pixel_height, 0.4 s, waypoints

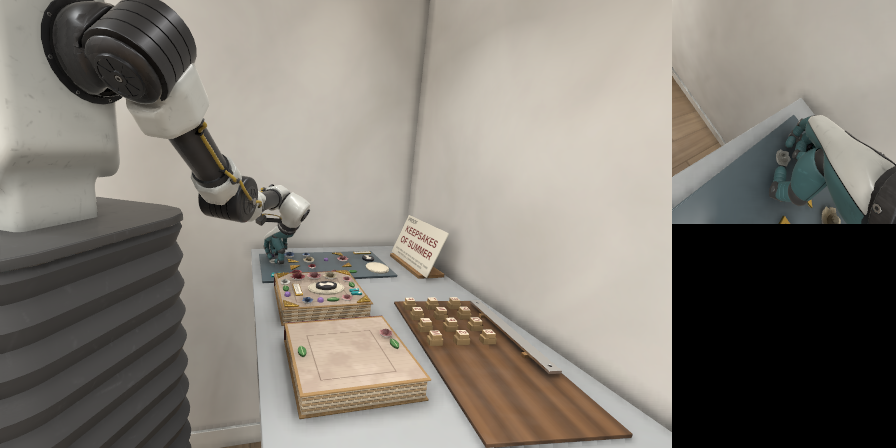R -180 391 1083, 0 100 0, -59 0 81, 19, tips 17 23 106, 17 71 107, 6 44 74, -10 40 66, -22 39 59. Base. Camera 398, 1 23 97, 100 -5 0

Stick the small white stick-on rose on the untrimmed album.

R273263003500500500494t500505501i500496501m500500500r500500500l501500500 B500500500
